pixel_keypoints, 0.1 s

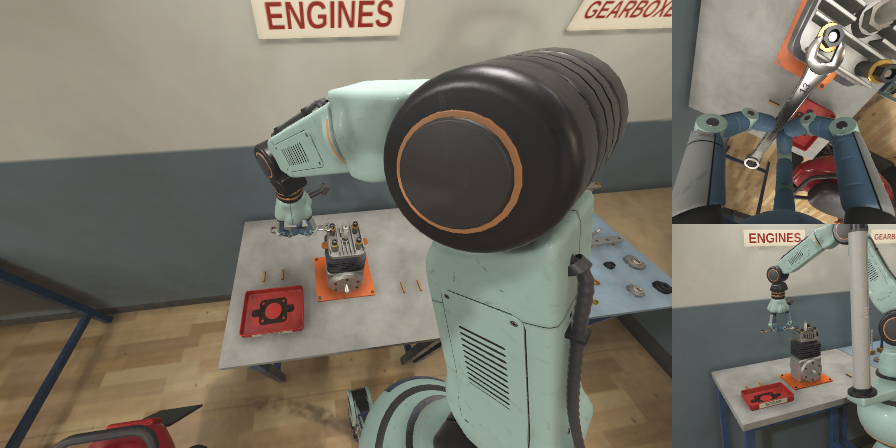R -102 20 622, 0 58 81, 8 81 -58, 7, tips 0 -19 134, 7 5 133, -7 5 133. Base. Head -8 50. Camera 744, 0 -64 -77

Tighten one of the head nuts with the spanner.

R458467501464504497465514505t500505497i495496496m505497496 B500500500
